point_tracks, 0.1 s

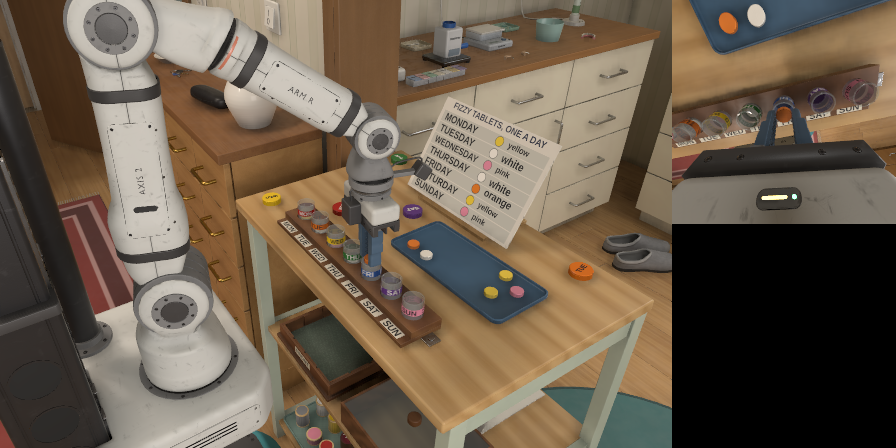R 58 51 951, 3 84 54, 39 49 -78, 22. Base. Camera 627, -2 -84 -54
0: (370.2, 191.3, 0.885)
1: (364.2, 246.4, 0.967)
2: (375.1, 259.7, 0.934)
base: (0.000, 0.000, 0.000)

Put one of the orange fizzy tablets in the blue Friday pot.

0: (370.2, 192.9, 0.887)
1: (364.5, 248.2, 0.968)
2: (374.7, 260.6, 0.937)
